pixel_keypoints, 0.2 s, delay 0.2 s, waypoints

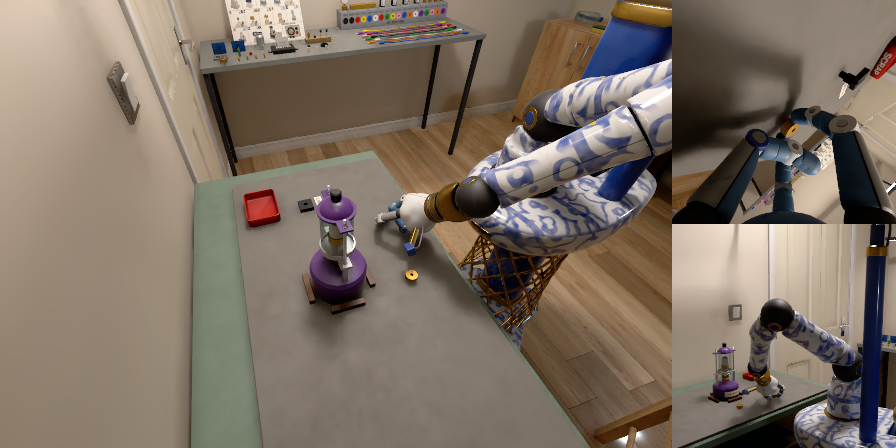R 125 -7 779, -49 16 86, -51 -85 -13, 30, tips 0 28 102, 17 8 144, -20 9 145. Base. Camera 567, -2 -71 -70

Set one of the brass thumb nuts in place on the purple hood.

R586481502553504501546486503i494499497m506498498 B500500500
